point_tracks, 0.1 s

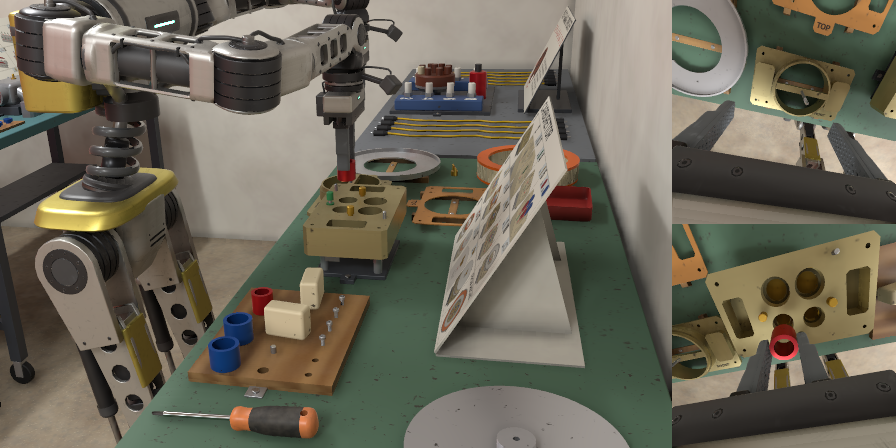R 17 -109 1280, 3 93 36, -22 36 -91, 31. L 37 -251 1536, 4 93 36, -22 36 -91, 110. Base. Camera 529, -4 -93 -36
0: (343.1, 88.4, 1.237)
1: (348.1, 154.8, 1.303)
2: (341.9, 163.1, 1.257)
10: (351.4, 39.9, 1.493)
11: (346.8, 106.9, 1.477)
12: (359.5, 93.5, 1.595)
base: (0.000, 0.000, 0.000)

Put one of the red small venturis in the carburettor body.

0: (344.1, 103.2, 1.246)
1: (349.1, 168.6, 1.311)
2: (343.4, 176.7, 1.269)
10: (351.4, 39.8, 1.493)
11: (346.8, 106.9, 1.477)
12: (359.4, 93.5, 1.595)
